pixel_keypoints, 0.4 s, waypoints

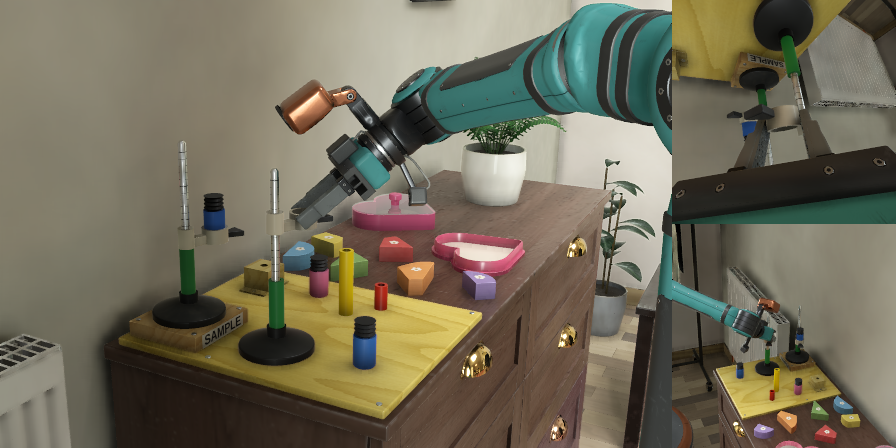R -43 -14 1115, -76 65 5, 19 29 -94, 37. Camera 493, 1 -96 -29

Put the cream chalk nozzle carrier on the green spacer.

R534466516465541514471560519
